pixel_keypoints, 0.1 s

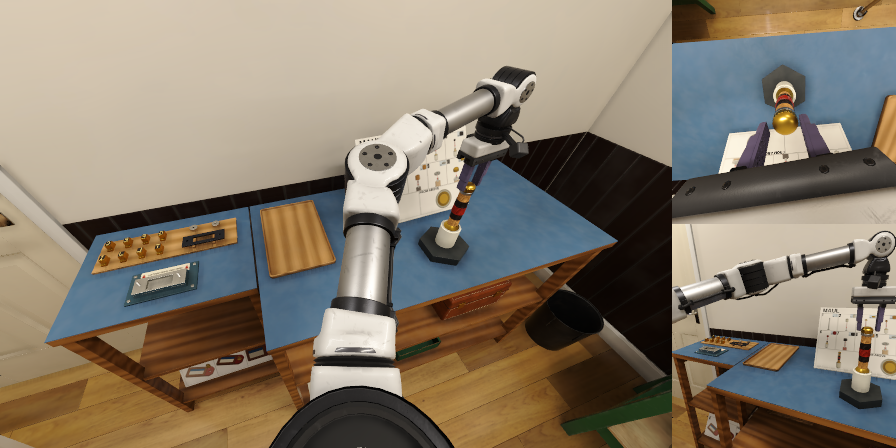R 341 -105 659, 0 73 69, -89 31 -33, 42. Base. Head 13 44. Camera 632, 0 -72 -69

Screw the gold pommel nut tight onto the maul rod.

R650370500634436490629439511 B500500500 E500500
